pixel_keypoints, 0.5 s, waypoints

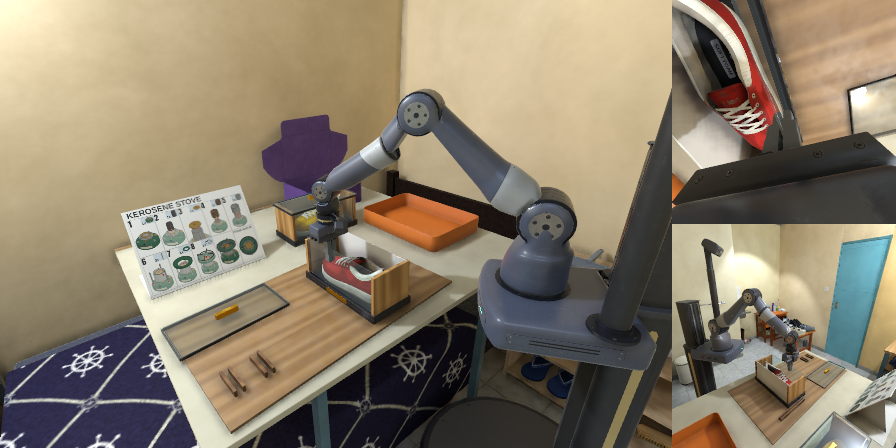R -17 102 1130, 5 91 41, -78 29 -56, 3. Base. Camera 1480, -4 -91 -41

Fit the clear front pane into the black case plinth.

R491500504495552501492553506 B500500500
